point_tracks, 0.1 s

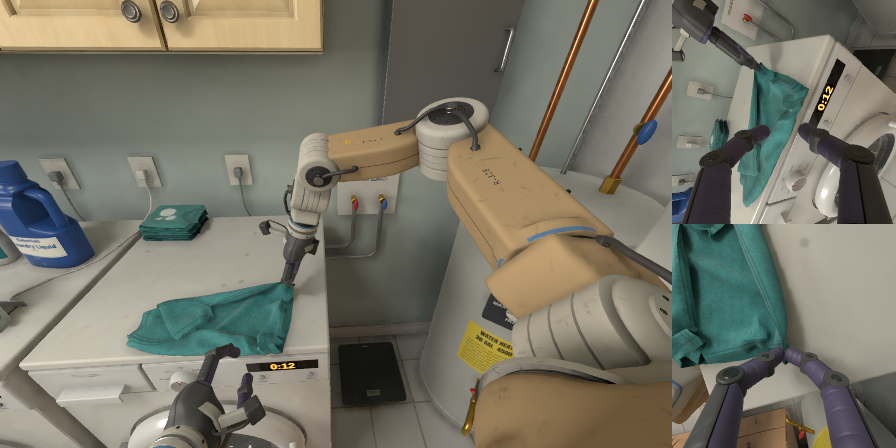R -107 129 625, -26 79 56, 23 -51 83, 0, tips 0 -7 147, 0 8 148. L -155 233 434, 5 -6 100, 42 91 3, 30, tips 0 23 146, 0 -23 147. Base. Head -45 31. Camera 500, 0 -85 -52
0: (298.4, 239.6, 0.558)
1: (287.5, 281.6, 0.617)
2: (290.7, 275.8, 0.633)
3: (0.000, -0.007, 0.147)
4: (0.000, 0.008, 0.148)
10: (196.9, 427.7, 0.314)
11: (245.4, 380.8, 0.435)
12: (232.2, 353.3, 0.433)
13: (0.000, 0.023, 0.146)
14: (0.000, -0.023, 0.147)
base: (0.000, 0.000, 0.000)
head: (-0.780, 0.549)

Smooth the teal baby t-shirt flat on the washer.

0: (298.6, 241.5, 0.554)
1: (287.5, 284.6, 0.609)
2: (290.8, 278.7, 0.626)
3: (0.000, 0.017, 0.134)
4: (0.000, -0.025, 0.128)
10: (197.0, 427.6, 0.314)
11: (245.5, 380.7, 0.435)
12: (232.2, 353.3, 0.433)
